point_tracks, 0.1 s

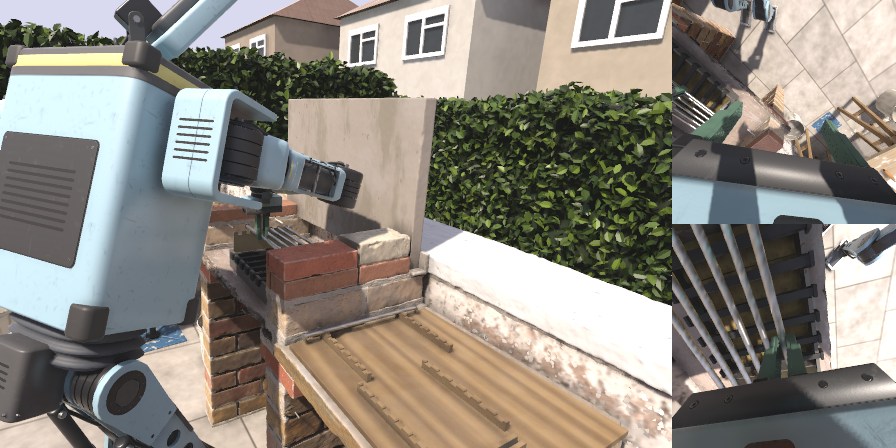R -224 34 1236, -5 96 26, -86 10 -51, 9. L -568 -241 1198, -5 96 26, -91 -15 38, 110. Base. Camera 506, 5 -96 -26
0: (261.1, 195.3, 1.204)
1: (265.7, 233.6, 1.243)
2: (256.5, 234.7, 1.228)
10: (139.0, 98.4, 1.167)
11: (126.4, 139.5, 1.223)
12: (158.6, 142.6, 1.173)
base: (0.000, 0.000, 0.000)

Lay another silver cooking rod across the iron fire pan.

0: (260.9, 195.3, 1.205)
1: (264.3, 233.8, 1.241)
2: (257.9, 234.5, 1.231)
10: (138.9, 98.4, 1.167)
11: (126.3, 139.5, 1.223)
12: (158.6, 142.6, 1.173)
